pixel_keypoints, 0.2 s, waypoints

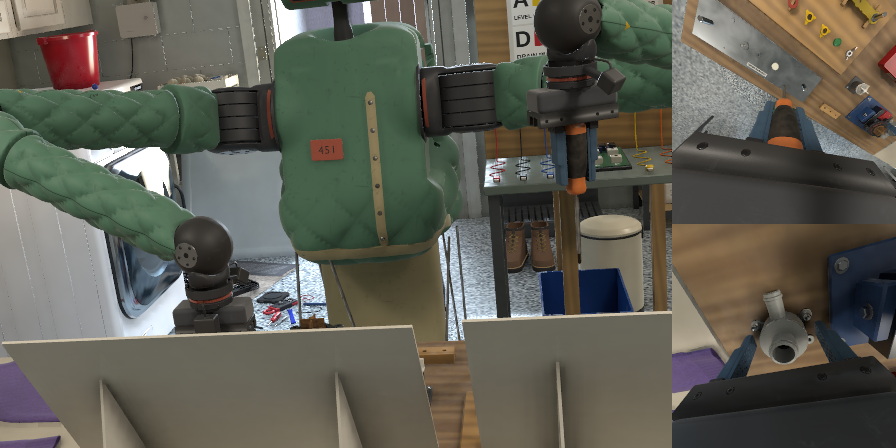R -168 231 1358, 12 96 27, 98 -7 -21, 82. L 329 -69 1242, 12 96 26, -98 16 -13, 29. Camera 584, -12 -96 -27

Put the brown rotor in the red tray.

R374605498 L732294500730425501743422498
